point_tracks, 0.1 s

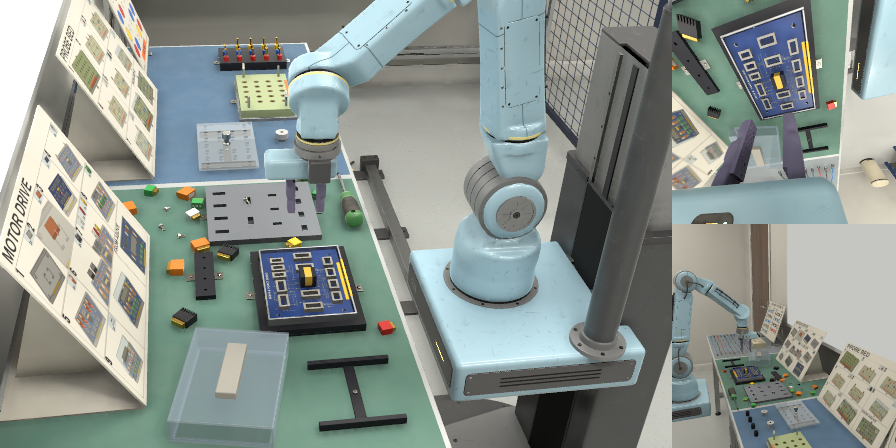R -30 -32 1306, -3 84 54, 99 -4 11, 32. Base. Camera 852, 4 -84 -54
0: (316.7, 132.1, 1.241)
1: (298.2, 202.8, 1.303)
2: (332.1, 201.6, 1.309)
base: (0.000, 0.000, 0.000)

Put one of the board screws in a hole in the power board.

0: (300.4, 135.3, 1.251)
1: (283.6, 200.7, 1.324)
2: (317.1, 203.3, 1.321)
